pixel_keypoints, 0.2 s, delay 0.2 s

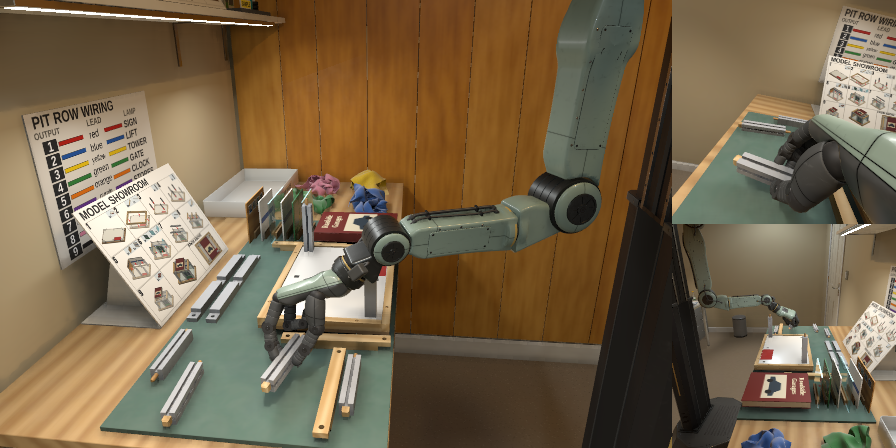R -84 226 852, -22 98 -1, -93 -20 31, 19, tips 20 37 148, 31 75 150, 9 74 150, -13 50 71. Base. Camera 581, -3 -93 -36

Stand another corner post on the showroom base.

R467581506460682511449677506t502518494i499491497m499490496r500501496 B500500500
